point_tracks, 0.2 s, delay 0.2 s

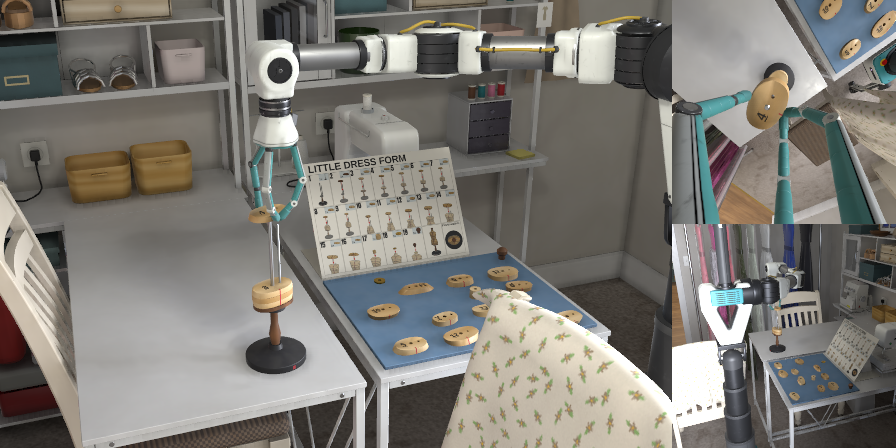R -114 -19 1578, 0 92 39, 66 30 -69, 34, tips 0 -61 199, 4 2 200, -5 2 200. Base. Camera 1698, -1 -92 -39
0: (275.4, 154.9, 1.531)
1: (268.8, 209.4, 1.597)
2: (285.4, 217.3, 1.560)
3: (0.000, -0.061, 0.199)
4: (0.004, 0.002, 0.200)
5: (-0.005, 0.002, 0.200)
base: (0.000, 0.000, 0.000)

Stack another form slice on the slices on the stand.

0: (276.1, 170.8, 1.544)
1: (269.4, 224.1, 1.610)
2: (286.3, 232.5, 1.572)
3: (0.000, -0.051, 0.199)
4: (-0.009, -0.005, 0.195)
5: (0.009, -0.005, 0.194)
